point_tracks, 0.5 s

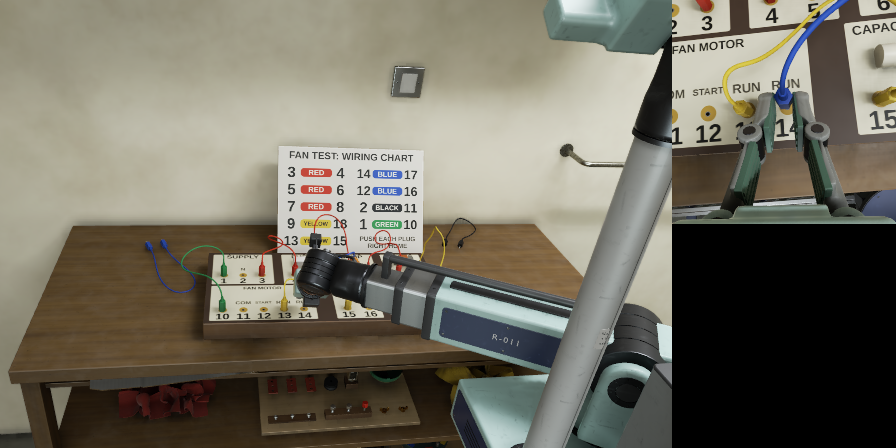R -68 155 1314, -16 28 95, 99 7 15, 14. Base. Camera 884, 9 -87 -49
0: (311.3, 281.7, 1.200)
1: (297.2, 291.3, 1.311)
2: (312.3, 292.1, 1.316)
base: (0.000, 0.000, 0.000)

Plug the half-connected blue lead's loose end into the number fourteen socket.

0: (306.8, 289.1, 1.208)
1: (299.2, 298.2, 1.322)
2: (308.3, 298.6, 1.324)
